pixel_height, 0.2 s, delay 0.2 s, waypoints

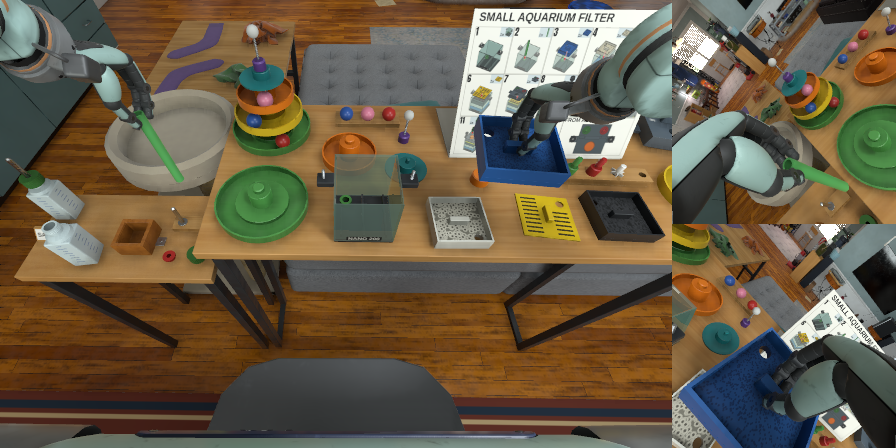R 273 311 348, 0 100 0, 1 0 100, 7, tips 14 28 105, 20 49 105, 6 47 104. L -266 267 351, -1 100 0, -8 0 -100, 7, tips 13 -29 105, 20 -49 105, 6 -48 105. Base. Head 0 54. Camera 543, 0 83 55, 100 0 0

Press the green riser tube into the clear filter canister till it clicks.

R521142233500500499493t498516494i499494498m499490495 L137115276500500500493t500491497i499504498m500504498 B500505500 E499500
